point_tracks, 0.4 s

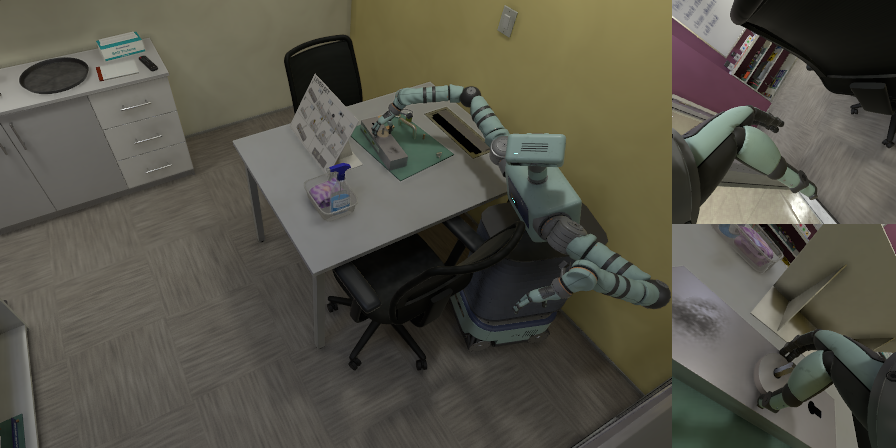R 224 -435 2186, -1 66 75, -96 21 -20, 60, tips 13 3 104, 20 76 105, 5 75 105. L 623 267 1464, -2 66 75, 99 -10 12, 81, tips 13 10 103, 18 -89 104, 3 -89 105. Base. Camera 1440, 2 -66 -75
0: (384.1, 111.2, 2.095)
1: (389.5, 130.8, 2.193)
2: (373.9, 133.7, 2.178)
3: (0.013, 0.003, 0.104)
4: (0.020, 0.076, 0.105)
5: (0.005, 0.075, 0.105)
10: (542.8, 285.3, 1.374)
11: (543.7, 304.2, 1.470)
12: (514.4, 308.1, 1.458)
13: (0.013, 0.010, 0.103)
14: (0.018, -0.089, 0.104)
15: (0.003, -0.089, 0.105)
base: (0.000, 0.000, 0.000)

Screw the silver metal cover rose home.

0: (384.1, 111.4, 2.096)
1: (388.0, 130.4, 2.198)
2: (375.1, 134.6, 2.175)
3: (0.013, 0.004, 0.104)
4: (0.020, 0.070, 0.105)
5: (0.005, 0.068, 0.105)
10: (542.8, 285.4, 1.374)
11: (543.7, 304.2, 1.470)
12: (514.4, 308.2, 1.458)
